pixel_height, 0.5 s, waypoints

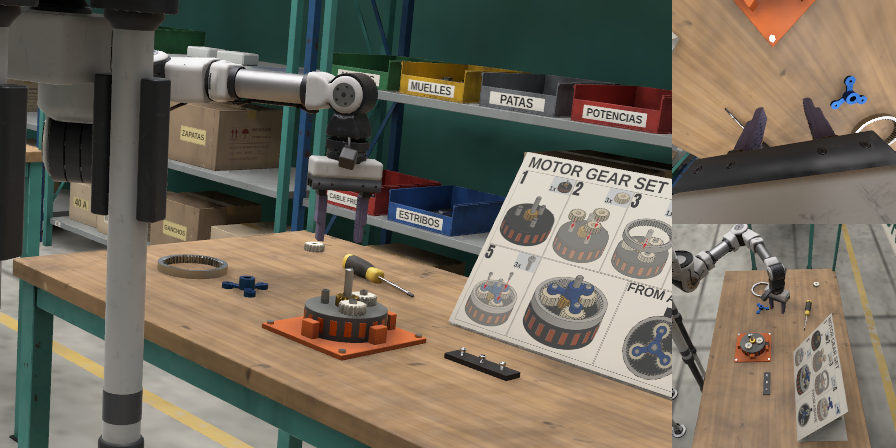R 35 354 1754, -1 100 -1, -97 -1 -24, 52. Base. Camera 464, 2 19 98, 100 -9 0

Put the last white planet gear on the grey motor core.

R326225084500482500500 B500500500
